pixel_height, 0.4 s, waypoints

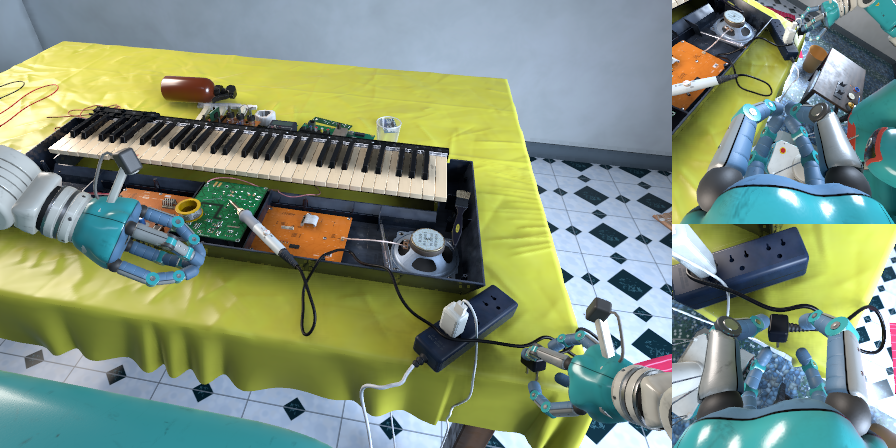R 293 523 306, -24 72 65, 81 52 -28, 46, tips 0 -30 124, 30 0 123, 0 30 124, -30 0 123. L -170 381 362, 87 50 -1, 45 -79 -43, 8, tips 0 11 123, 10 0 123, 0 -10 123, -10 0 123. Camera 559, 1 66 75, 100 -2 0

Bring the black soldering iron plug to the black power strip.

R542365035491506503492t500505500i495500499m500495499r504500500 L191260178500500500499t500501500i499500500m500500500r501500500
